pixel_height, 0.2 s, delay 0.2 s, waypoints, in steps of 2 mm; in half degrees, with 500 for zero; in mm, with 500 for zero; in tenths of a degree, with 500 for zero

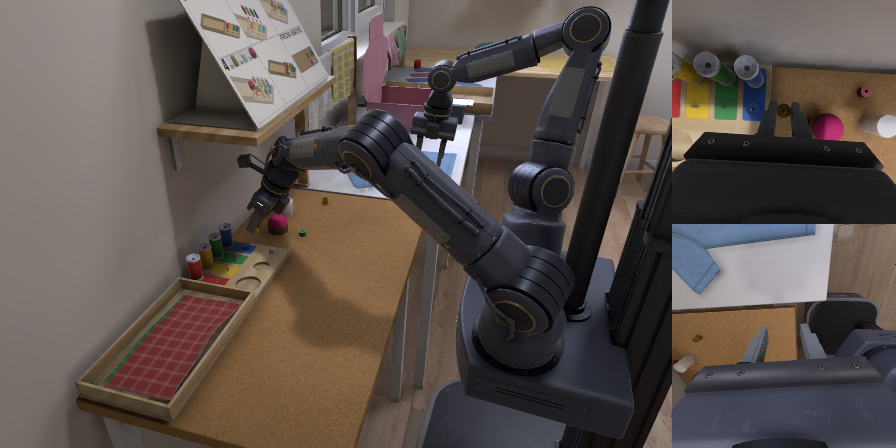R 239 513 1230, -9 100 3, 95 9 -29, 46. L -204 589 1031, -47 87 16, 32 0 95, 19. Base. Camera 1405, -1 50 87, 100 1 0

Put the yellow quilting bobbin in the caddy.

R427159446500500502500 L251233410500500501497 B500500500
